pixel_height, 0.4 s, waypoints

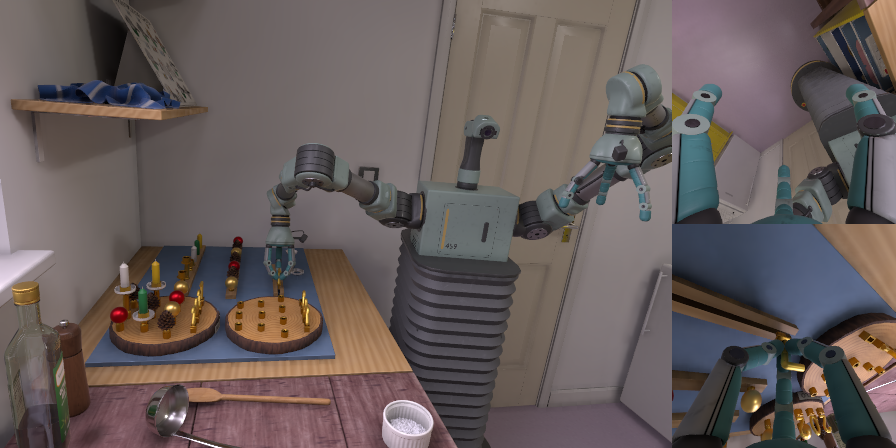R -135 499 1165, 5 96 -29, 16 -29 -94, 2, tips 0 -9 146, 9 5 146, -7 4 146. L 585 150 859, 0 100 0, -100 0 1, 142, tips 0 82 147, 71 -41 147, -71 -41 147. Base. Camera 568, 2 27 96, 100 -8 0

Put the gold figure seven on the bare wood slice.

R287259137500500500501t500514492i481489487m517491488 L602204418500500500500 B500500500
